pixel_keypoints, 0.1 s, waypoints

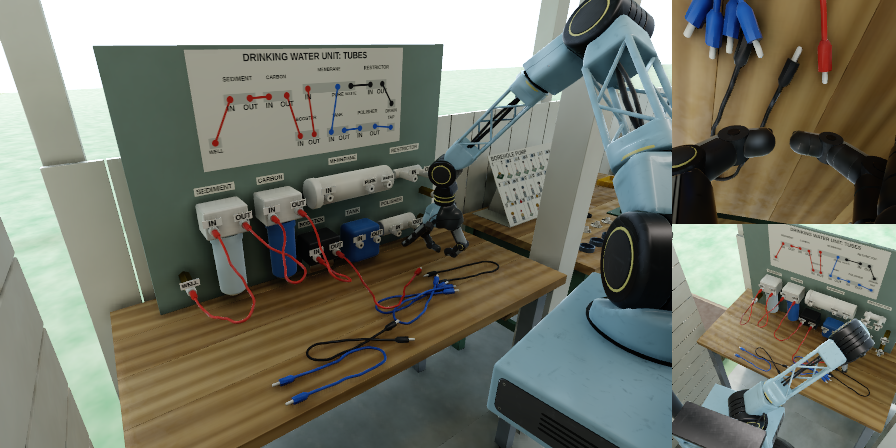R 339 91 1212, 9 88 46, -72 -26 64, 13, tips 0 -20 157, 30 120 161, 0 16 159, -30 123 157. Base. Camera 636, -3 -92 -39

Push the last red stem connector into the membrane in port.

R612488497613540497608536494t500502499i500503498m500497499r500498502 B500500500
